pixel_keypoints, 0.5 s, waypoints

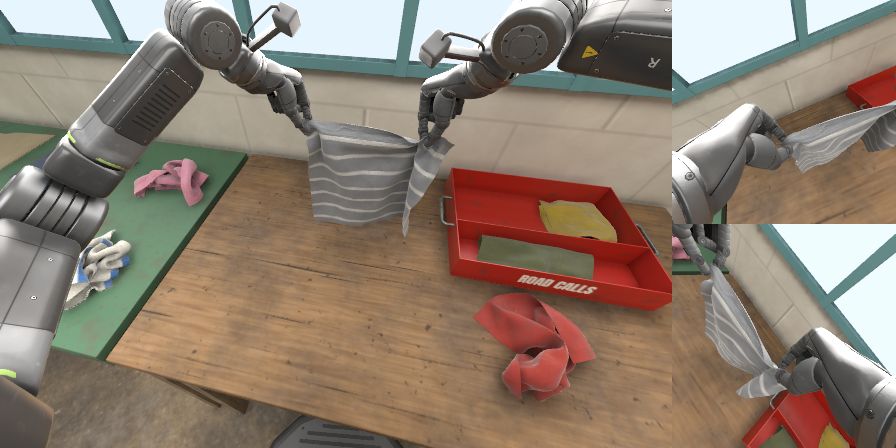R 161 -152 495, -4 66 75, -24 -73 64, 0, tips 14 39 123, 17 53 125, 6 45 63, -10 43 56, -22 42 51. L -57 -186 531, 35 68 65, -22 73 -64, 0, tips 16 -41 123, 16 -55 124, 7 -45 63, -10 -43 56, -22 -42 51. Base. Head 4 46. Camera 1375, 0 -66 -75

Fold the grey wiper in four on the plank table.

R609263507592376507586368506t504519492i504482492m500500500r500500500l500500500 L438258511469359508472351508t501484493i503515493m500500500r500500500l500500500 B500500500 E500500
